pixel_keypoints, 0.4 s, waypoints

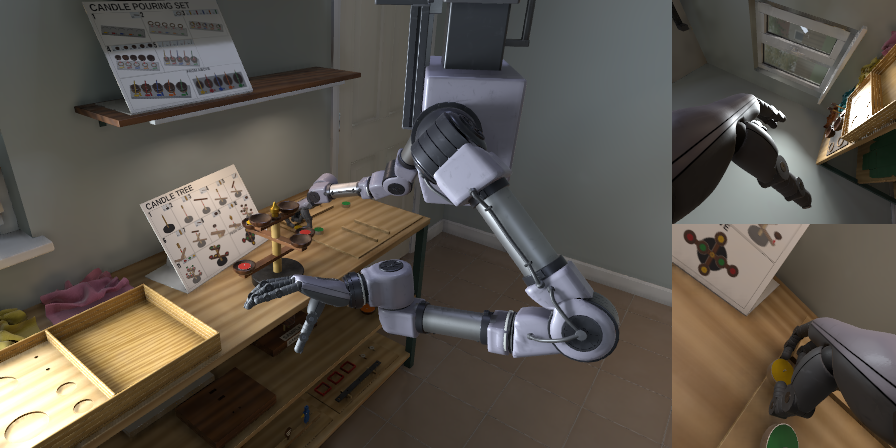R -140 18 1850, -3 89 45, -87 -24 43, 19, tips 16 22 108, 23 69 109, 5 43 72, -11 40 63, -27 37 57. L -107 178 864, -67 73 -12, 73 68 5, 96, tips 15 12 123, 26 -105 124, 5 -106 125, -16 -106 122, -40 -102 103. Base. Camera 851, 1 -90 -44

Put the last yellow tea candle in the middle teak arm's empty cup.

R462447488465491490459490486t501504499i500496499m500500495r500500496l500500498 Lt500500500i500500500m500500500 B500500500
